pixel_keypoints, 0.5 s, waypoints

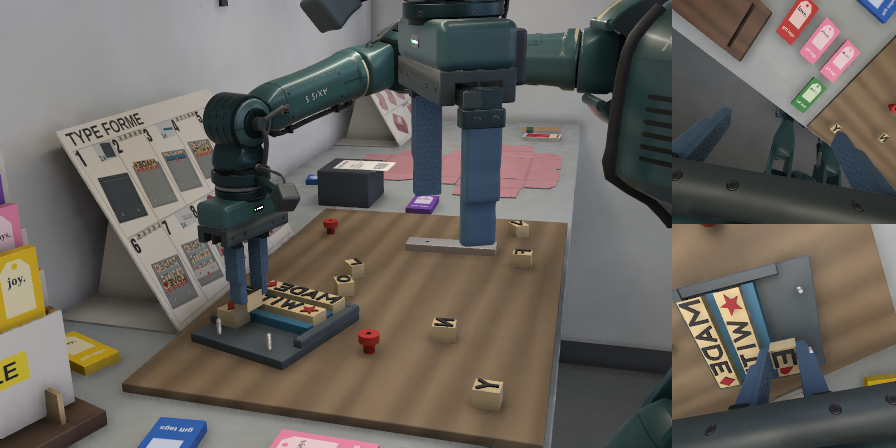R -107 80 938, 3 95 30, -57 26 -78, 27. L 78 -17 521, 3 95 30, -14 -29 95, 110. Base. Camera 430, -3 -95 -30

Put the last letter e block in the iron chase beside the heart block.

R407477508424607504404623512 L614192499 B500500500
